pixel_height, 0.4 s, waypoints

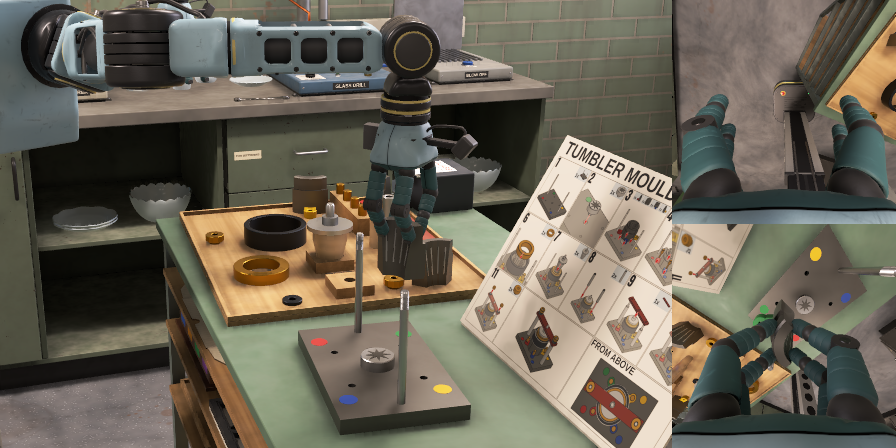R 84 386 1121, 0 100 1, -51 0 -86, 11, tips 19 -13 131, 19 14 131, -19 13 130, -19 -14 130. L -308 329 1872, 0 100 0, 68 0 -73, 112, tips 19 66 131, 19 -66 131, -19 -66 131, -19 66 131. Base. Camera 576, 0 32 95, 100 -1 0

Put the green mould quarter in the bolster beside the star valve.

R398285111499501499489t500515494i500477488m500479489r500522490 L175071247500500500500 B500500500
